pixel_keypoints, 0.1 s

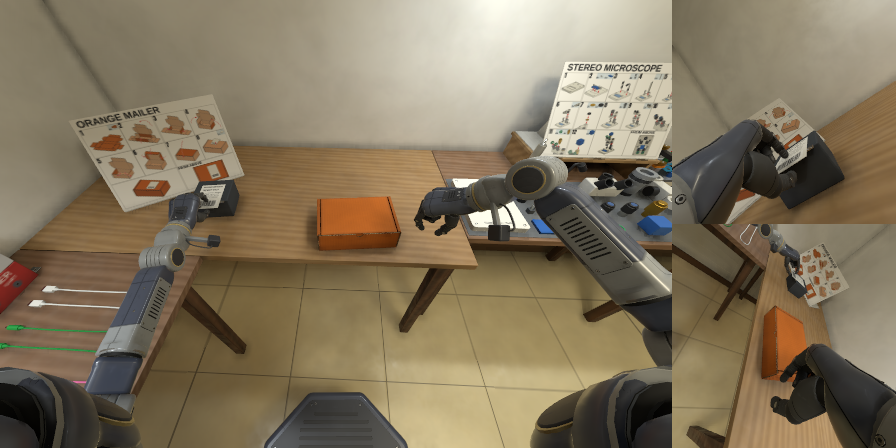R 230 12 589, 7 54 84, -91 -32 28, 13, tips 15 27 125, 15 66 125, 6 44 74, -10 40 66, -21 39 60. L -404 -55 746, -7 -11 99, 6 99 11, 10, tips 15 -29 125, 15 -66 126, 6 -44 74, -10 -40 66, -21 -39 60. Base. Head 0 48. Camera 1360, 0 -67 -75

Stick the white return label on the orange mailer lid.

R607460499601510498585502501t500500500i500501500m500500500r499500500l500500500 L348475500370477499369467501t500495500i500505500m500500500r500500500l500500500 E501500
